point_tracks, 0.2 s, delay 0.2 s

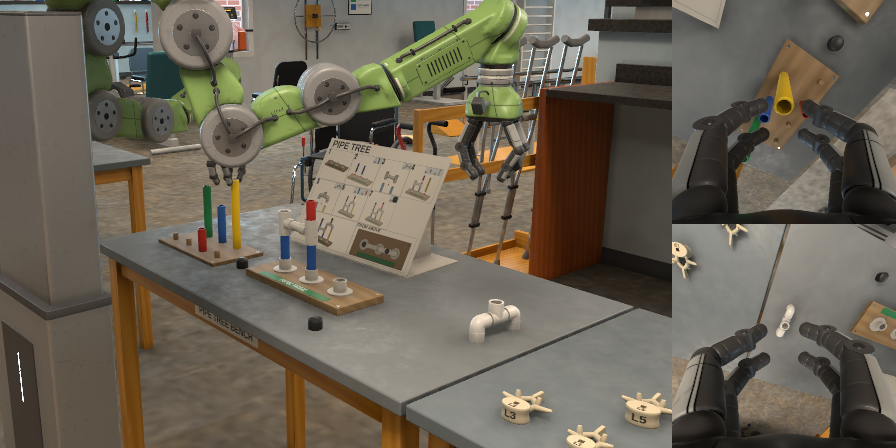R 270 -92 1420, 0 97 26, -88 -12 46, 33, tips 18 -25 146, 18 24 146, -18 24 146, -18 -24 146. L -272 -116 2052, 0 97 26, -35 24 -90, 33, tips 18 25 146, 18 -24 146, -18 -24 146, -18 24 146. Base. Camera 1467, 0 -97 -26
0: (493.2, 101.2, 1.389)
1: (504.5, 171.8, 1.408)
2: (475.3, 168.9, 1.432)
3: (0.018, -0.025, 0.146)
4: (0.018, 0.024, 0.146)
5: (-0.018, 0.024, 0.146)
6: (-0.018, -0.024, 0.146)
10: (225.4, 129.5, 2.021)
11: (221.9, 179.0, 2.028)
12: (232.0, 174.9, 2.076)
13: (0.018, 0.025, 0.146)
14: (0.018, -0.024, 0.146)
15: (-0.018, -0.024, 0.146)
16: (-0.018, 0.024, 0.146)
base: (0.000, 0.000, 0.000)

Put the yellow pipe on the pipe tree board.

0: (493.3, 101.2, 1.389)
1: (504.5, 171.8, 1.408)
2: (475.4, 169.0, 1.432)
3: (0.018, -0.024, 0.146)
5: (-0.018, 0.023, 0.146)
6: (-0.018, -0.025, 0.146)
10: (225.6, 133.3, 2.024)
11: (222.2, 182.8, 2.031)
12: (232.2, 178.6, 2.079)
13: (0.018, 0.026, 0.146)
14: (0.018, -0.025, 0.146)
16: (-0.018, 0.025, 0.146)
